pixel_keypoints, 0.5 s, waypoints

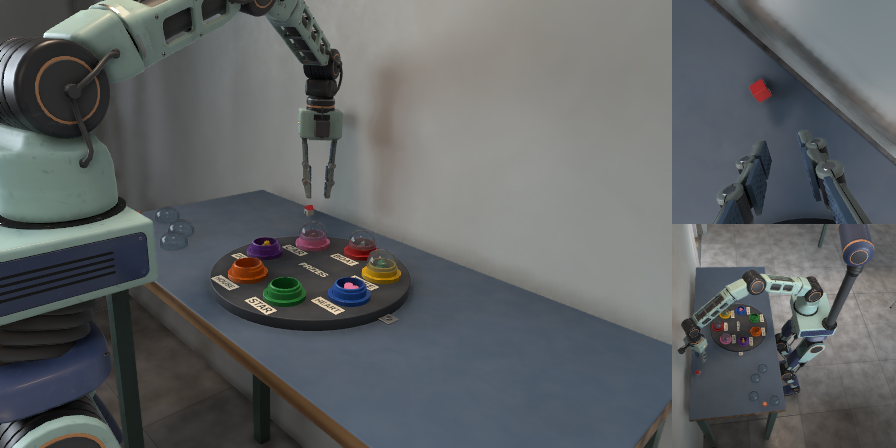R -42 -84 1235, -4 95 32, 99 0 15, 31. Base. Camera 412, 4 -94 -33

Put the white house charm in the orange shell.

R474375546463448541483447550 B500500500
